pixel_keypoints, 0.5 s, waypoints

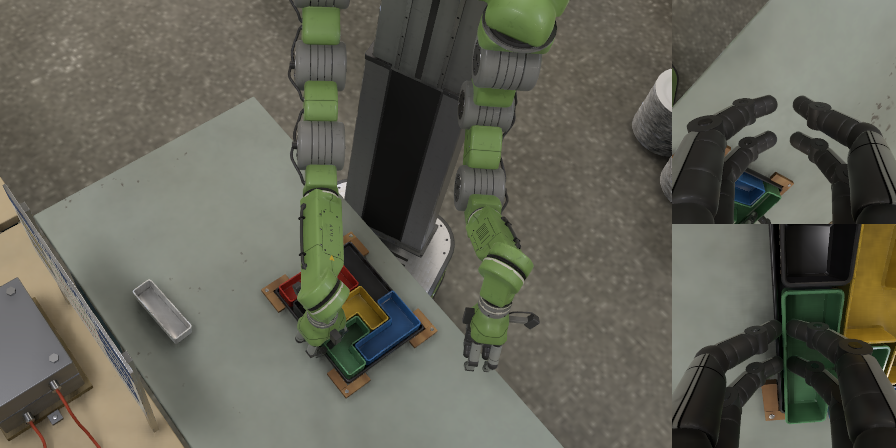R -31 242 1737, -3 46 89, 79 -53 30, 2, tips 18 -8 146, 18 9 147, -18 9 146, -18 -8 146. L 276 264 1638, -9 74 66, -8 66 -75, 12, tips 18 15 147, 18 -14 146, -18 -14 147, -18 14 146. Base. Camera 2512, 7 -50 -86

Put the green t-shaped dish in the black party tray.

R485641500477679499490665502t500494500i500507500m500506500r500491500 L652638500640711499639688501i500500500m500500500 B500500500
